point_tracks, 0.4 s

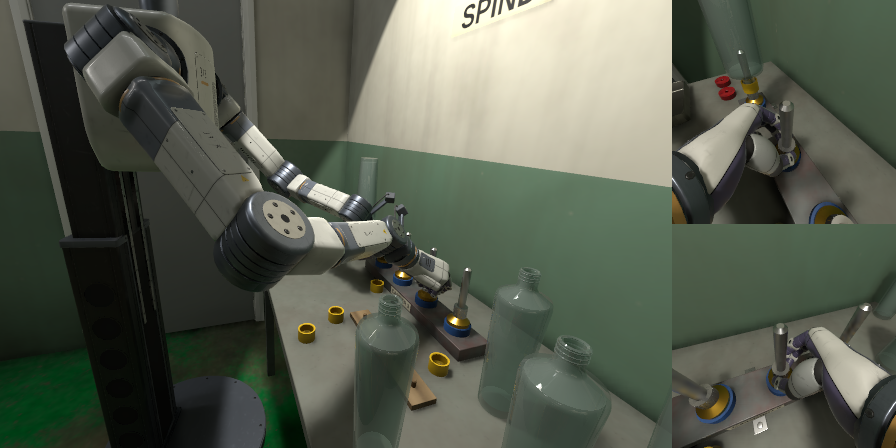R 234 152 762, 15 63 76, 95 13 -29, 19, tips 15 29 124, 23 62 125, 5 63 125, -10 40 62, -21 40 56. L 157 81 970, 53 79 31, 10 30 -95, 19, tips 16 -29 124, 25 -62 126, 6 -64 124, -10 -40 63, -21 -40 57. Base. Camera 1166, 4 -95 -30
0: (432.8, 257.3, 0.670)
1: (420.1, 281.9, 0.768)
2: (436.2, 284.9, 0.756)
3: (0.015, 0.029, 0.124)
4: (0.023, 0.062, 0.125)
5: (0.005, 0.063, 0.125)
6: (-0.010, 0.040, 0.062)
7: (-0.021, 0.040, 0.056)
10: (365.3, 218.4, 0.933)
11: (385.6, 250.6, 0.952)
12: (382.5, 246.0, 0.989)
13: (0.016, -0.029, 0.124)
14: (0.025, -0.062, 0.126)
15: (0.006, -0.064, 0.124)
16: (-0.010, -0.040, 0.063)
17: (-0.021, -0.040, 0.057)
base: (0.000, 0.000, 0.000)

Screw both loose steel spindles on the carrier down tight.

0: (417.8, 253.2, 0.688)
1: (422.9, 280.8, 0.772)
2: (431.3, 284.3, 0.757)
3: (0.018, 0.056, 0.114)
4: (0.021, 0.048, 0.121)
5: (0.005, 0.049, 0.119)
6: (-0.010, 0.041, 0.058)
7: (-0.021, 0.041, 0.053)
10: (365.2, 215.7, 0.961)
11: (382.7, 249.6, 0.958)
12: (384.2, 247.1, 0.979)
13: (0.017, -0.056, 0.114)
14: (0.022, -0.047, 0.120)
15: (0.006, -0.052, 0.119)
16: (-0.010, -0.040, 0.060)
17: (-0.021, -0.041, 0.054)
